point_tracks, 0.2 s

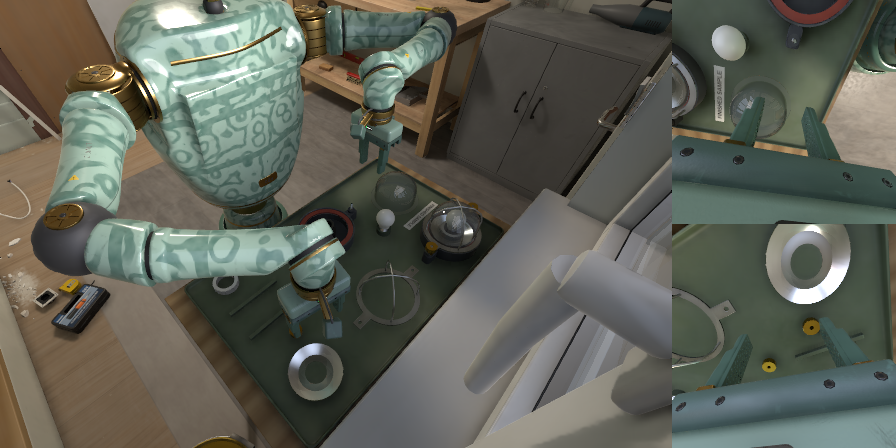R -35 171 610, 0 65 76, -83 42 -36, 80. L 88 -147 800, 0 66 75, -70 -53 47, 45. Base. Camera 649, 0 -66 -75
0: (313.1, 282.4, 0.519)
1: (338.6, 302.4, 0.628)
2: (292.3, 330.6, 0.591)
10: (375.9, 117.1, 0.710)
11: (361.3, 156.1, 0.815)
12: (381.7, 168.1, 0.785)
base: (0.000, 0.000, 0.000)

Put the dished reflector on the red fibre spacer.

0: (309.7, 313.4, 0.486)
1: (337.4, 329.6, 0.594)
2: (288.2, 361.2, 0.558)
